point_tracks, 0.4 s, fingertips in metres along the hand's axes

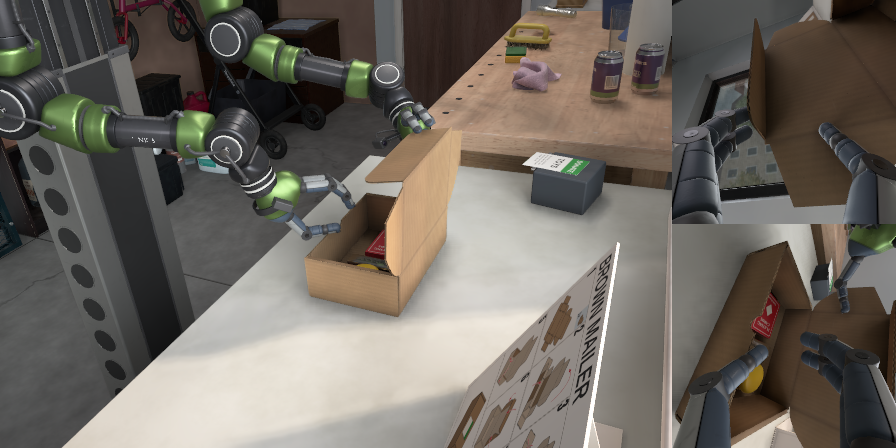R 5 -18 1041, 87 26 41, 40 -86 -32, 36, tips 0 -27 145, 12 26 147, -12 26 146. L 169 -141 1052, 15 40 -90, 44 79 42, 73, tips 0 48 145, 12 -41 147, -12 -42 146. Base. Camera 607, -8 -87 -49
0: (275.4, 194.1, 0.991)
1: (331.3, 226.4, 1.050)
2: (344.0, 199.2, 1.032)
3 thumb: (0.000, -0.027, 0.145)
4 index: (0.012, 0.026, 0.147)
5 middle: (-0.012, 0.026, 0.146)
10: (412.0, 126.9, 1.160)
11: (439.5, 165.5, 1.071)
12: (420.0, 121.6, 1.032)
13 thumb: (0.000, 0.048, 0.145)
14 index: (0.012, -0.041, 0.147)
15 middle: (-0.012, -0.042, 0.146)
base: (0.000, 0.000, 0.000)

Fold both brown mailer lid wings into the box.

0: (273.2, 186.0, 0.980)
1: (327.1, 223.8, 1.043)
2: (345.0, 186.7, 1.018)
3 thumb: (0.000, -0.046, 0.147)
10: (416.6, 102.8, 1.162)
11: (440.8, 142.6, 1.079)
12: (432.9, 100.1, 1.037)
13 thumb: (0.000, 0.041, 0.145)
14 index: (0.012, -0.034, 0.146)
15 middle: (-0.012, -0.036, 0.146)
